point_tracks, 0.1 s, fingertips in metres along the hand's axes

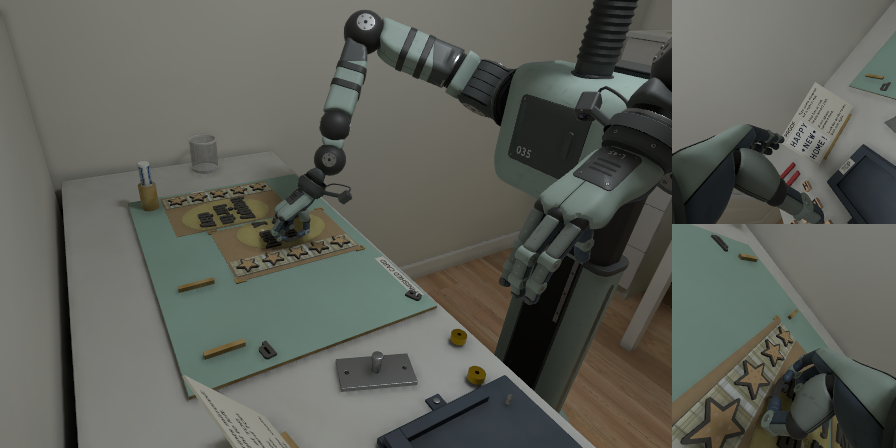R -101 35 1022, -4 86 50, -89 19 -41, 15, tips 14 20 91, 14 57 92, 5 37 53, -9 36 47. L 200 39 421, -5 86 51, 87 -21 44, 81, tips 13 10 103, 18 -89 104, 3 -89 105, -11 -90 102. Base. Camera 584, 5 -86 -50
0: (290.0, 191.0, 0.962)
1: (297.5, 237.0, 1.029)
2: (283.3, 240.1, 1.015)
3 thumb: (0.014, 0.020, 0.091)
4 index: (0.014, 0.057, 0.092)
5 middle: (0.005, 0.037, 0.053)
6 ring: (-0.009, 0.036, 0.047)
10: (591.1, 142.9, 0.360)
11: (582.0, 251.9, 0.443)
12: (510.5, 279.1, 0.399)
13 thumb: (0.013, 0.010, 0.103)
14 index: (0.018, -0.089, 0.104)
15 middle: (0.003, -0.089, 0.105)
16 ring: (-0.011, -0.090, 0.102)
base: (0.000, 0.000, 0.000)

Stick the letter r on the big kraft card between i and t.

0: (286.1, 181.8, 1.000)
1: (290.6, 227.2, 1.065)
2: (282.8, 229.0, 1.056)
3 thumb: (0.014, 0.026, 0.089)
4 index: (0.015, 0.050, 0.089)
10: (591.0, 143.4, 0.361)
11: (581.9, 252.3, 0.444)
12: (510.4, 279.5, 0.399)
